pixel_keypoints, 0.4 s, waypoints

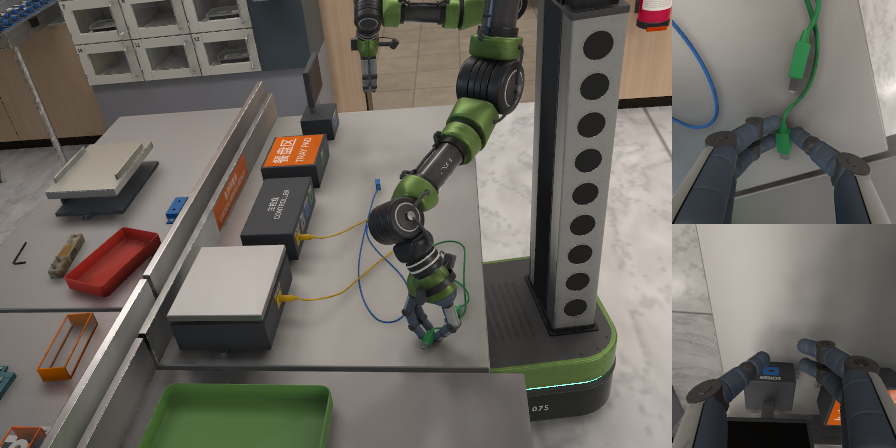R 93 -397 1831, 6 83 56, 2 56 -83, 29, tips 0 -24 145, 12 23 146, -12 23 146. L 175 196 1186, 8 80 60, 79 31 -53, 10, tips 0 15 145, 12 -11 147, -12 -14 147. Base. Camera 866, -14 -82 -56

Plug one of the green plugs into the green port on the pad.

R530228500531285500532295500t500500500i500500501m500500501 L593557479597635483588630479t500484494i500512495m500513495 B500500500
